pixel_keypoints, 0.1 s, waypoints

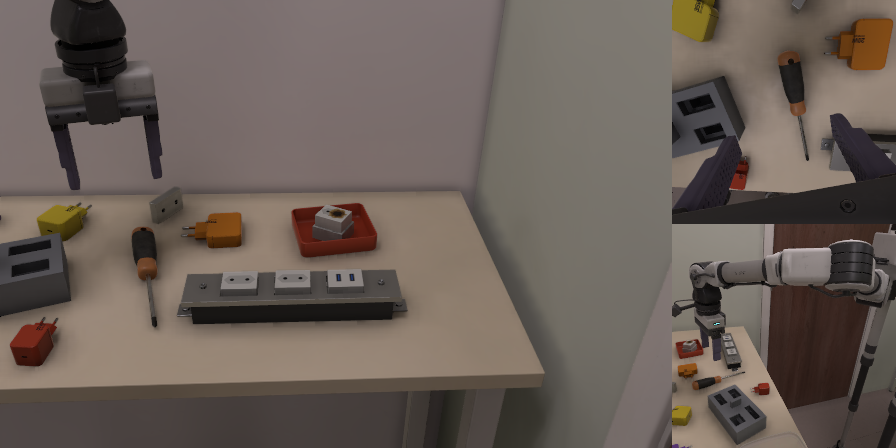R -255 -61 721, -2 85 53, 94 -16 30, 80. Base. Camera 474, 2 -85 -53

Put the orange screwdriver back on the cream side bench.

done
